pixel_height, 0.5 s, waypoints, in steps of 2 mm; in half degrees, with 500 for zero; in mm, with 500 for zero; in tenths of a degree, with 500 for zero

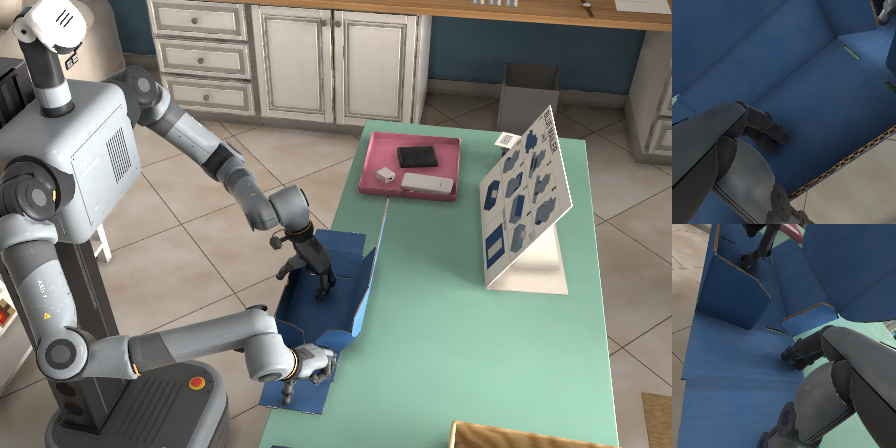R -81 1189 925, 1 100 4, 68 -4 73, 96, tips 17 -11 123, 29 105 124, 6 107 125, -13 41 67. L -99 1169 1190, -39 92 5, -90 -39 18, 85, tips 17 6 123, 28 -95 125, 6 -95 124, -13 -41 66. Base. Camera 1985, -1 64 77, 100 2 0

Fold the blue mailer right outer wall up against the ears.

R306384393501500502489t498505501i500500500m500497500r500500500 L301289400501500502501t501495501i501495500m500494500r500500499
